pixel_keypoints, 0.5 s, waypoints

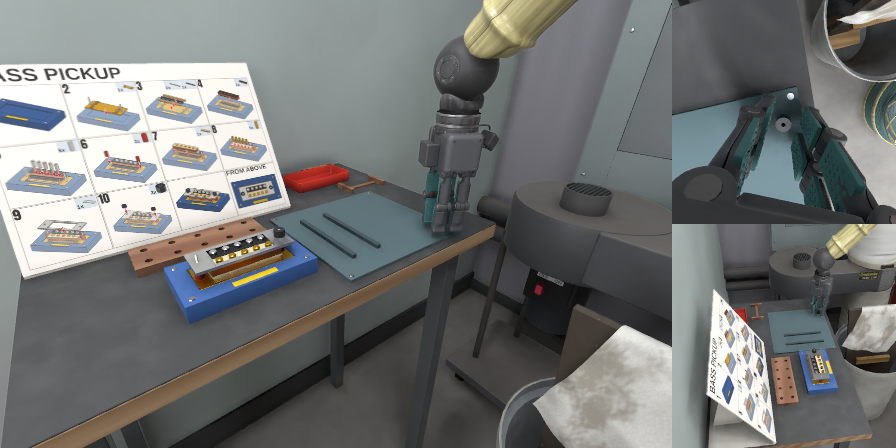R 182 -12 586, 0 89 45, 12 44 -89, 29. Camera 274, 1 -90 -44

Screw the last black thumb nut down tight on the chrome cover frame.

R614388504601487485606496523
